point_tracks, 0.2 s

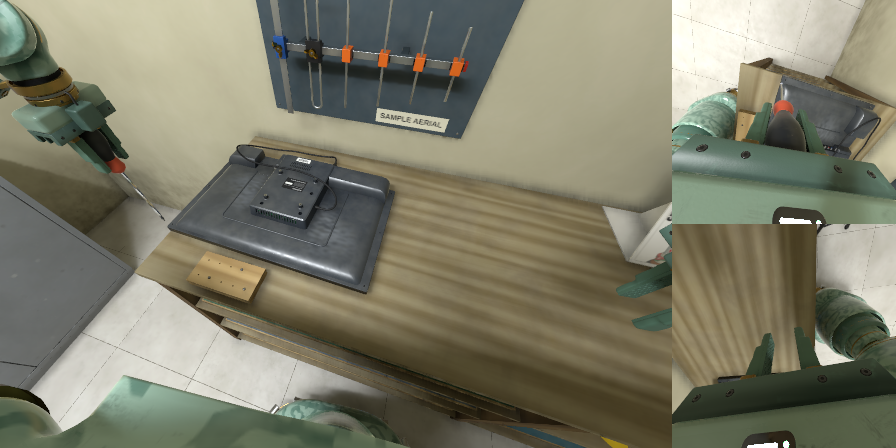R 370 99 297, -1 61 79, -20 78 -60, 30. L -439 -126 479, -2 59 81, 26 -78 58, 35. Base. Head 11 53. Camera 1263, 0 -60 -80
0: (787.9, 254.6, 0.201)
1: (630.9, 285.6, 0.311)
2: (653.5, 326.0, 0.282)
10: (55.0, 96.5, 0.382)
11: (120.7, 150.0, 0.495)
12: (98.7, 167.5, 0.463)
base: (0.000, 0.000, 0.000)
head: (0.200, 0.921)

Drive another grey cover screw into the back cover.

0: (789.3, 254.1, 0.201)
1: (631.5, 285.5, 0.311)
2: (654.3, 325.9, 0.281)
10: (59.8, 99.8, 0.394)
11: (113.8, 156.1, 0.497)
12: (109.7, 162.7, 0.486)
